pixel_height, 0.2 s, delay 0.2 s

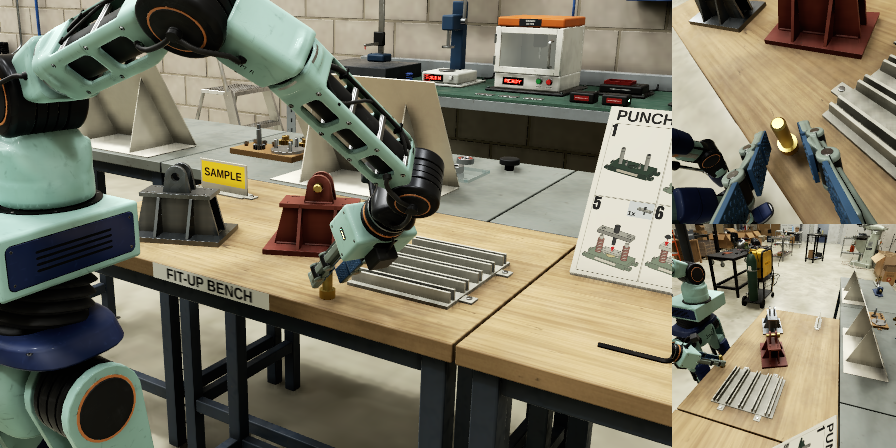R -4 425 1134, -37 67 65, 87 1 49, 36. Base. Camera 470, 0 29 96, 100 -1 0

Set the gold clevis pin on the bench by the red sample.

R331273043501500499464 B500500500
